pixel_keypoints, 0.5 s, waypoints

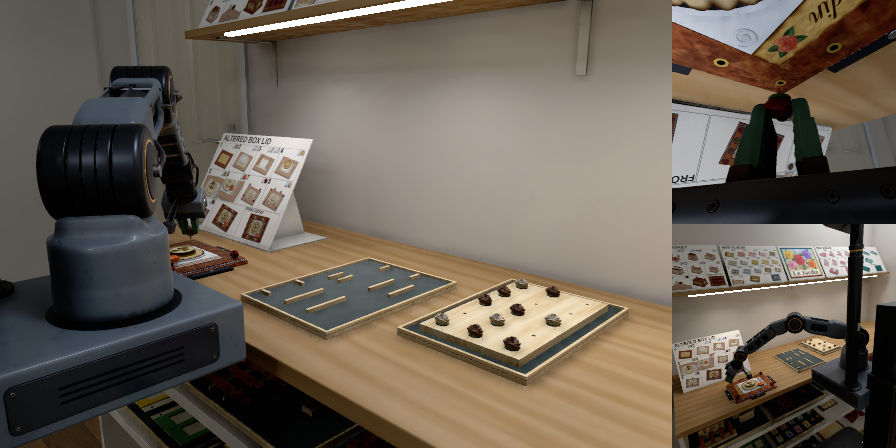R -365 5 1379, -1 71 71, -100 3 -4, 17. Base. Camera 1165, -1 -97 -22

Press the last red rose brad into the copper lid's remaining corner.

R347451508361503507350504507 B500500500
